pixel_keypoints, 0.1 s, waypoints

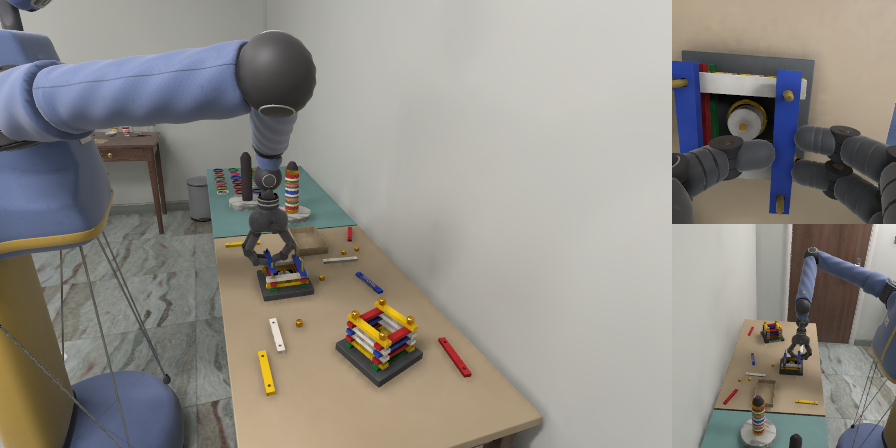R -199 113 1121, -6 92 40, -94 9 -33, 14, tips 0 -19 158, 15 17 159, -15 17 160. Base. Camera 644, 5 -92 -40

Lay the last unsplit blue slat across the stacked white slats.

R432509507437563504429564508t500504498i500496499m500497498 B500500499
